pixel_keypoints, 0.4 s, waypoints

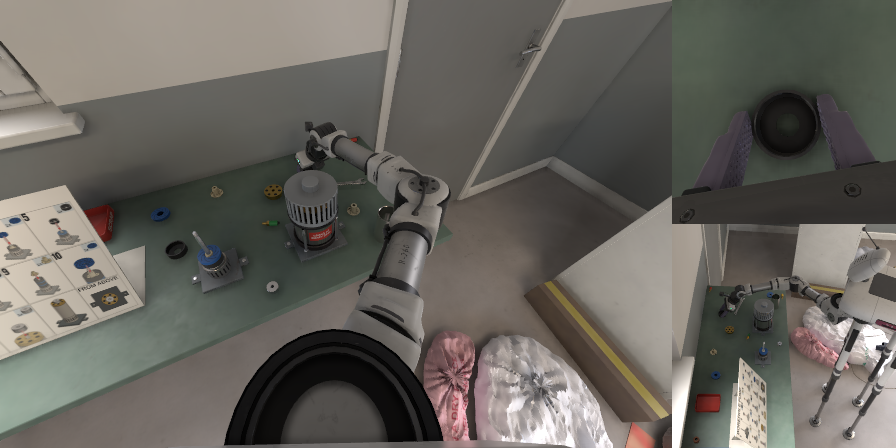R -104 -203 904, -32 16 93, 82 -45 36, 51. Base. Camera 596, 0 -63 -77

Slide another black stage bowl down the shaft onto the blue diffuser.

R478390490463417493478408489 B500500500
